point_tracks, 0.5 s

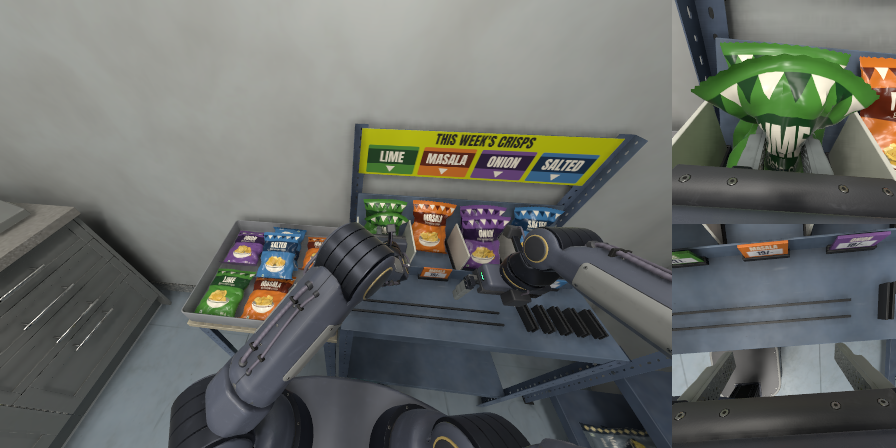R 345 168 522, 2 58 81, 100 7 -7, 110. L 176 20 803, 10 -48 87, 99 8 -7, 33. Base. Camera 1543, 0 -71 -70
0: (516.1, 275.0, 0.424)
1: (454.2, 292.6, 0.526)
2: (512.3, 297.8, 0.518)
10: (387.5, 247.7, 0.699)
11: (391.5, 229.1, 0.801)
12: (376.7, 227.9, 0.805)
base: (0.000, 0.000, 0.000)

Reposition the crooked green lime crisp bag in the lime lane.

0: (516.2, 275.0, 0.424)
1: (454.3, 292.6, 0.527)
2: (512.4, 297.8, 0.518)
10: (387.2, 254.6, 0.690)
11: (397.9, 233.2, 0.787)
12: (370.5, 230.9, 0.794)
